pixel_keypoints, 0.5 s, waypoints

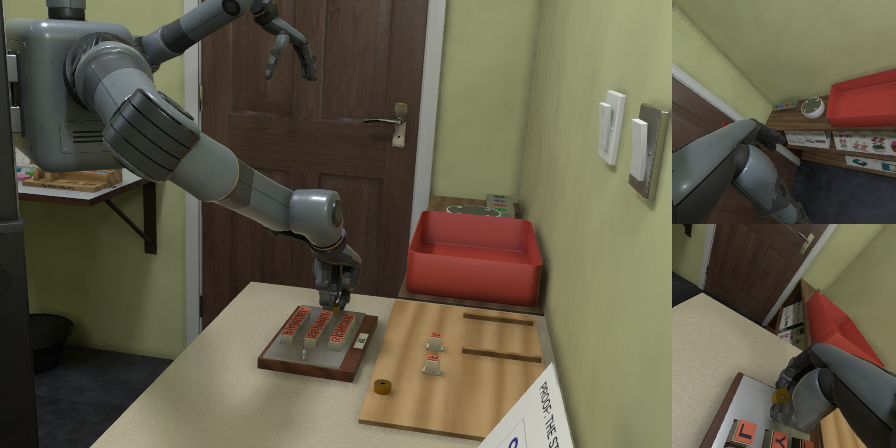R -7 144 1260, -4 97 25, 44 -21 87, 18, tips 16 28 123, 25 63 124, 6 63 125, -13 41 58. L -109 -356 1649, -5 96 26, -83 10 -54, 96, tips 17 13 122, 29 -106 123, 6 -107 125, -18 -107 121. Camera 506, 5 -96 -26

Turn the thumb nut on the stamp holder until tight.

R498523502490618512501617492t502513497i500497499m500494498r500500500 L455198500432276500474277500
